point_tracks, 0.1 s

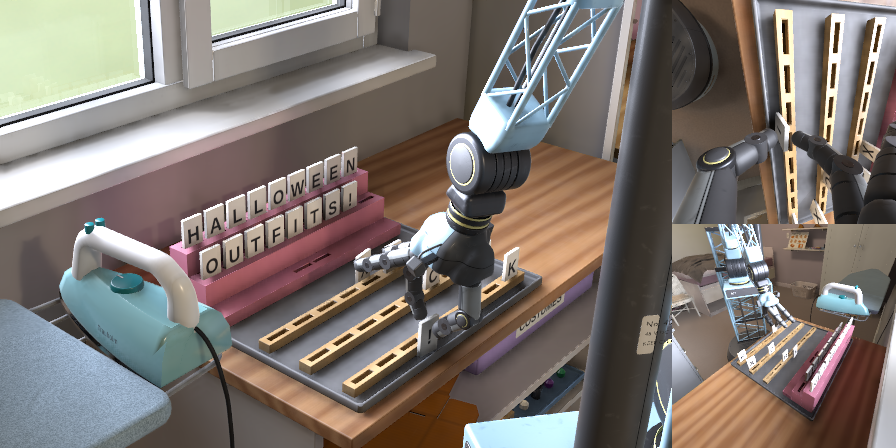R 140 134 1440, -20 78 60, -65 -56 51, 18, tips 0 -21 176, 30 127 155, 0 20 178, -30 127 155. Camera 823, 2 -90 -44
0: (453.8, 252.5, 1.368)
1: (440.4, 323.0, 1.430)
2: (422.1, 307.0, 1.450)
3: (0.000, -0.021, 0.176)
4: (0.030, 0.127, 0.155)
5: (0.000, 0.020, 0.178)
6: (-0.030, 0.127, 0.155)

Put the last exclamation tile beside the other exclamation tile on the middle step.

0: (453.4, 255.2, 1.370)
1: (440.1, 325.4, 1.432)
2: (421.8, 309.3, 1.451)
4: (0.030, 0.127, 0.154)
5: (0.000, 0.021, 0.178)
6: (-0.030, 0.127, 0.154)
